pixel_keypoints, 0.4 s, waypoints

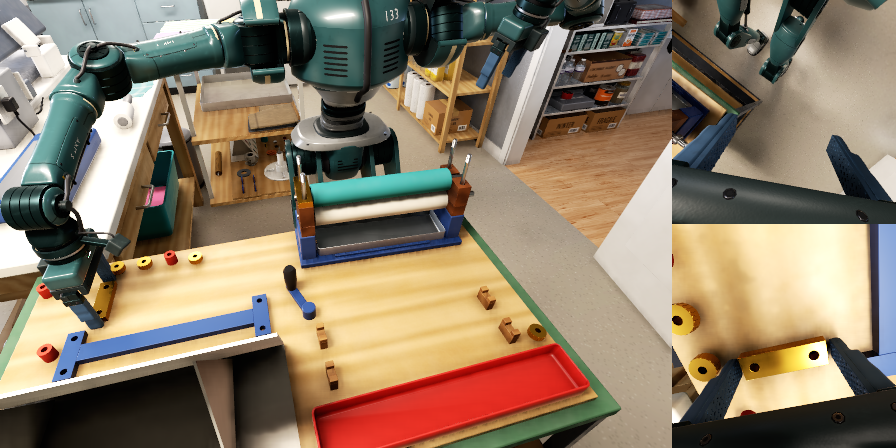R -420 134 645, 1 75 66, 25 63 -73, 92. L 346 -320 776, -16 60 78, 75 -44 49, 94. Base. Camera 548, -1 -75 -66

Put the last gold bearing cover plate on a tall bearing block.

R234538497272580488260641509 B500500500
